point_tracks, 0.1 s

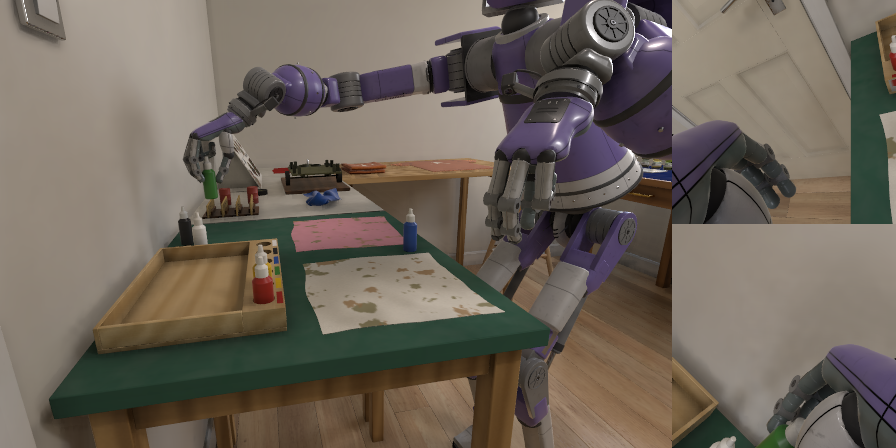R -265 -100 779, -12 97 20, -91 -3 -42, 20, tips 15 28 124, 24 63 125, 6 63 126, -11 43 56. L 205 -1 421, 3 96 26, 72 -20 66, 43, tips 15 -18 124, 24 -76 125, 6 -76 125, -10 -41 66. Base. Camera 259, -3 -96 -26
0: (211.3, 115.8, 0.755)
1: (218.2, 175.7, 0.787)
2: (197.9, 174.1, 0.770)
3: (0.015, 0.028, 0.124)
4: (0.024, 0.063, 0.125)
5: (0.006, 0.063, 0.126)
6: (-0.011, 0.043, 0.056)
10: (527.9, 111.7, 0.389)
11: (527.4, 217.2, 0.442)
12: (504.8, 228.3, 0.400)
13: (0.015, -0.018, 0.124)
14: (0.024, -0.076, 0.125)
15: (0.006, -0.076, 0.125)
16: (-0.010, -0.041, 0.066)
base: (0.000, 0.000, 0.000)

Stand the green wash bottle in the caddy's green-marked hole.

0: (218.0, 115.3, 0.711)
1: (221.7, 178.5, 0.741)
2: (208.3, 177.6, 0.729)
3: (0.016, 0.040, 0.121)
4: (0.023, 0.059, 0.124)
5: (0.006, 0.057, 0.123)
10: (527.9, 111.8, 0.389)
11: (527.3, 217.2, 0.442)
12: (504.7, 228.4, 0.400)
16: (-0.010, -0.040, 0.065)
